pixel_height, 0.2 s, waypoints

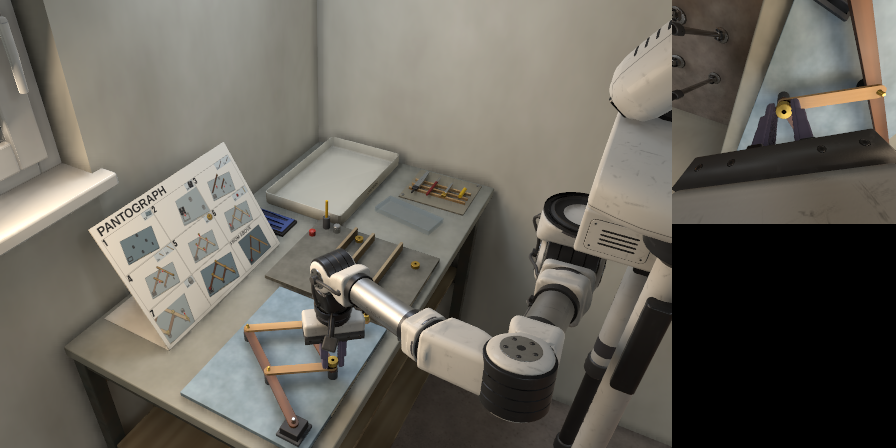R -1 865 746, 0 100 -2, -99 -1 -17, 20. Camera 928, 0 59 81, 100 -1 0

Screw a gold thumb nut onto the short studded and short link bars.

R332359063500557499494
